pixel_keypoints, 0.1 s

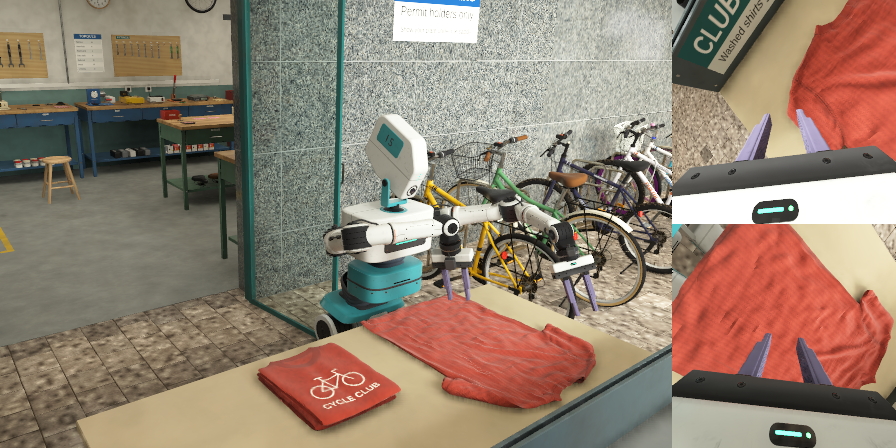R 407 237 1938, 22 90 37, 90 -4 -43, 48. L 798 274 1875, 26 96 -10, -96 27 8, 48. Base. Camera 1741, 2 -95 -30

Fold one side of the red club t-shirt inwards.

R618556518611599522631600525 L736575502737633500757625504 B500500500
